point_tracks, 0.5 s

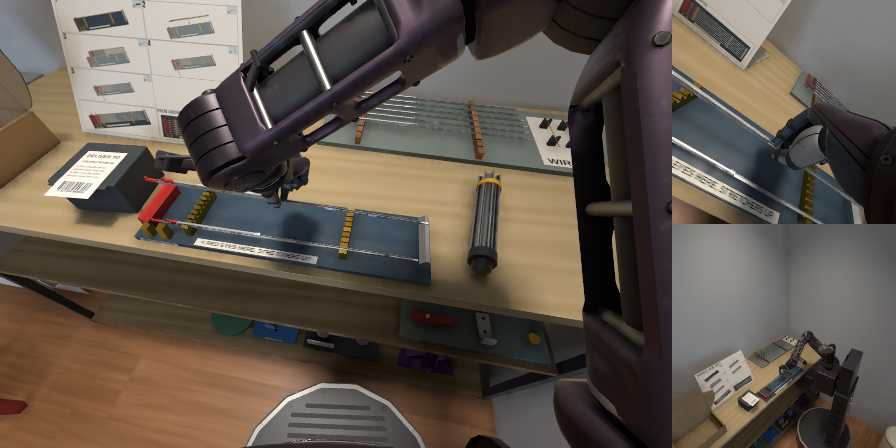R -89 -41 425, -7 59 81, 21 -78 59, 1, tips 12 31 104, 20 45 105, 6 46 105, -8 34 52, -18 33 47. Base. Head 2 52. Camera 1147, 0 -62 -79
0: (266.7, 129.1, 0.328)
1: (274.6, 201.4, 0.419)
2: (279.2, 191.4, 0.431)
3: (0.012, 0.031, 0.104)
4: (0.020, 0.045, 0.105)
5: (0.006, 0.046, 0.105)
6: (-0.008, 0.034, 0.052)
7: (-0.018, 0.033, 0.047)
base: (0.000, 0.000, 0.000)
head: (0.035, 0.907)

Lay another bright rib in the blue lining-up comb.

0: (260.3, 163.4, 0.338)
1: (269.0, 226.6, 0.429)
2: (273.4, 216.7, 0.440)
3: (0.013, 0.034, 0.103)
4: (0.020, 0.042, 0.105)
5: (0.005, 0.045, 0.105)
